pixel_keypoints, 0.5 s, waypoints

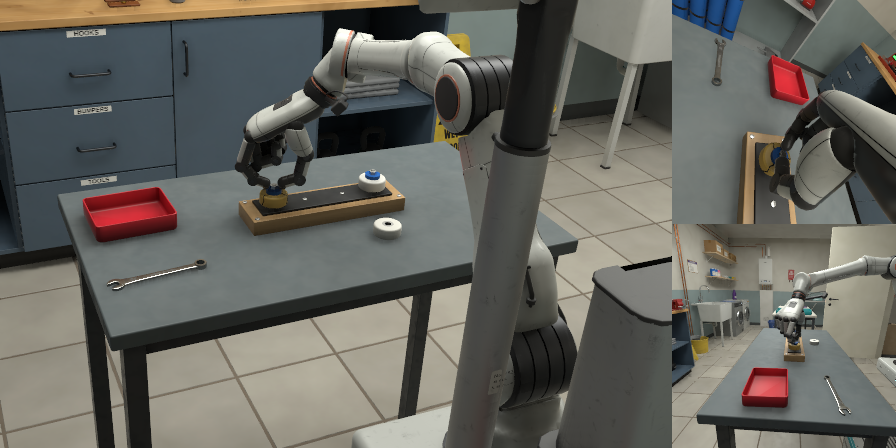R -118 -68 1596, -4 88 48, -100 -5 0, 3, tips 24 49 155, 26 82 156, 9 64 89, -15 61 79, -31 60 72. Camera 791, 6 -87 -49

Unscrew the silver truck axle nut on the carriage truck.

R440357499444447495433440504t500500500i500502500m499499512r501497509l500497507
